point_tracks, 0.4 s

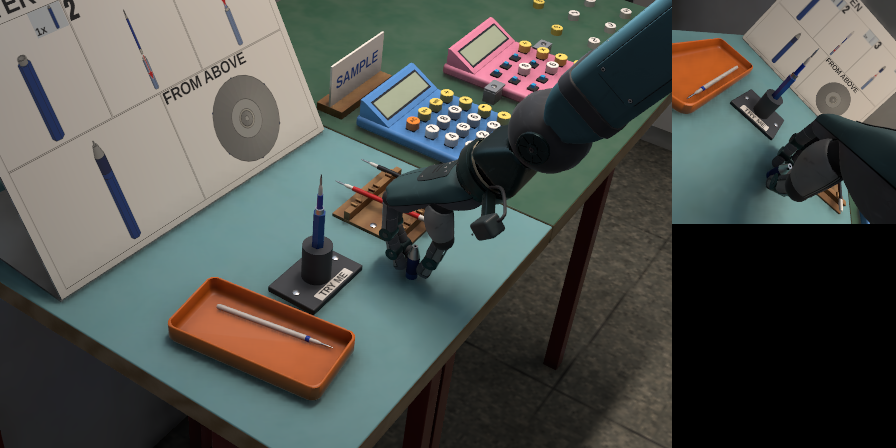R 81 38 1089, -5 77 63, -81 -40 42, 8, tips 15 33 125, 21 58 126, 4 53 126. Camera 735, 5 -77 -63
0: (423.4, 167.9, 1.013)
1: (422.5, 264.7, 1.083)
2: (400.4, 253.8, 1.095)
3: (0.015, 0.033, 0.125)
4: (0.021, 0.058, 0.126)
5: (0.004, 0.053, 0.126)

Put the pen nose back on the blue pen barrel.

0: (424.5, 156.5, 1.004)
1: (420.4, 253.3, 1.076)
2: (404.3, 245.5, 1.084)
3: (0.016, 0.040, 0.123)
4: (0.021, 0.053, 0.125)
5: (0.004, 0.054, 0.125)
